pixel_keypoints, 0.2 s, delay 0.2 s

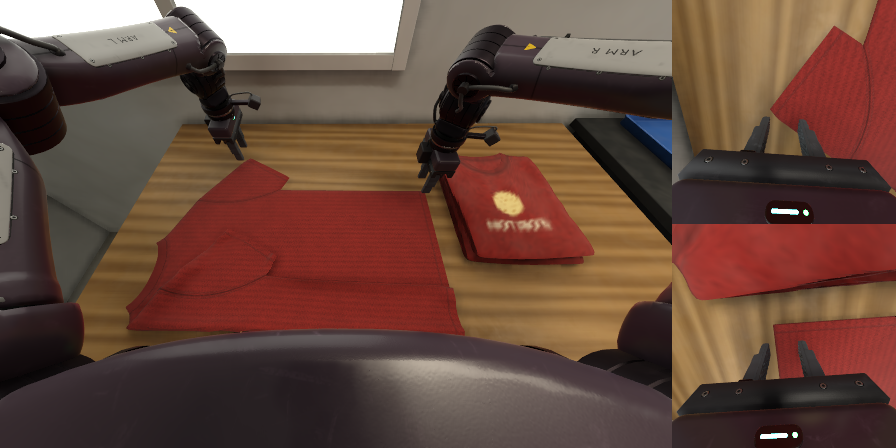R 232 -111 585, 0 51 86, 0 86 -51, 40. L -276 -216 651, 0 45 89, 0 89 -45, 40. Base. Head 0 57. Camera 498, 0 -54 -84

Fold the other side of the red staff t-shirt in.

R604396527584436521588462520 L389346532404412518409390523 B500500500
